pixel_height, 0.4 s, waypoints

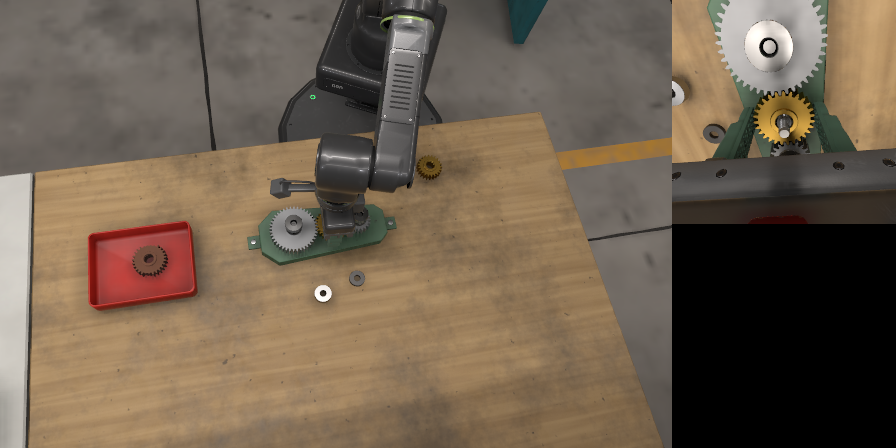R 52 886 361, 0 100 0, -12 -1 99, 57. Base. Camera 929, 6 92 38, 100 -7 0

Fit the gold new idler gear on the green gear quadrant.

R330223042499500500512 B500500500
